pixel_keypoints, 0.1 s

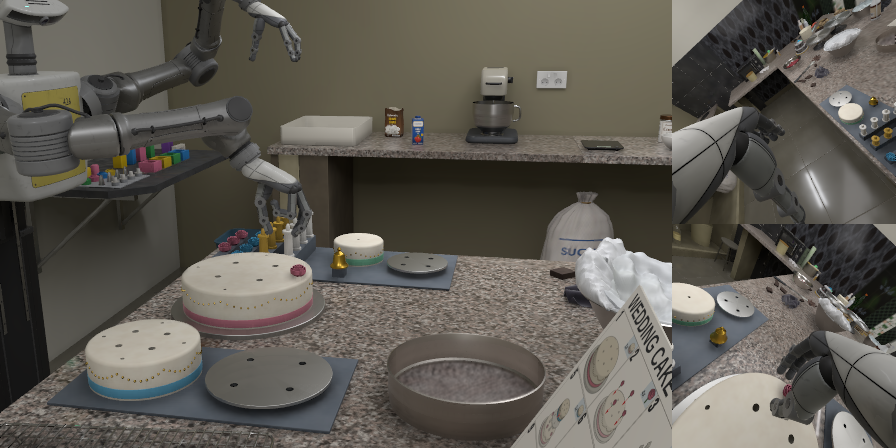R -108 8 1445, 2 97 25, 99 1 -12, 37, tips 14 24 134, 25 77 135, 7 78 136, -11 43 71. L -172 -455 1953, 1 97 26, -97 -5 23, 104, tips 9 10 133, 25 -112 135, 6 -113 135, -11 -113 131. Base. Camera 547, -1 -96 -26

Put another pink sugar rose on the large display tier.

R432412535418497532449497538t500500500i500501500m500501500r500500500 L435181500415249500458249500 B500500500
